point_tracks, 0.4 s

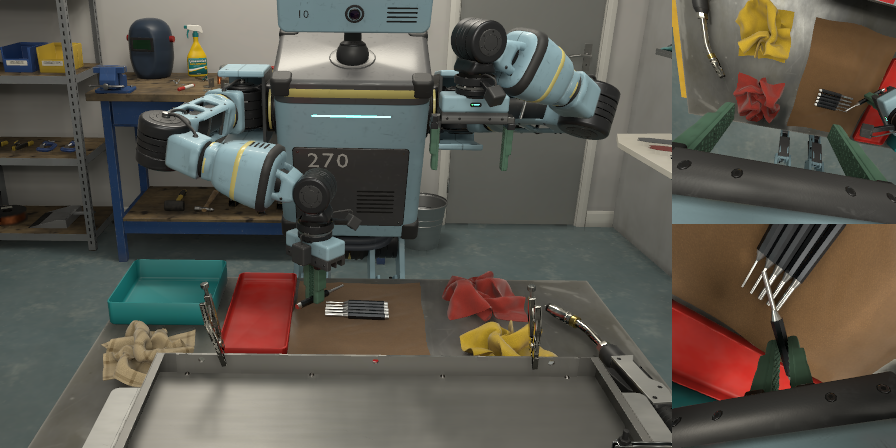R -40 134 1296, -1 93 36, 72 26 -64, 12. L 233 -108 1193, 0 93 36, -100 -2 3, 110. Base. Camera 659, 1 -93 -36
0: (314.0, 235.2, 1.252)
1: (308.1, 290.9, 1.306)
2: (319.7, 296.3, 1.285)
10: (473.3, 93.1, 1.149)
11: (430.7, 161.1, 1.194)
12: (505.2, 162.1, 1.191)
base: (0.000, 0.000, 0.000)

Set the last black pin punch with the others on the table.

0: (329.7, 230.5, 1.275)
1: (326.7, 286.1, 1.326)
2: (331.7, 290.2, 1.310)
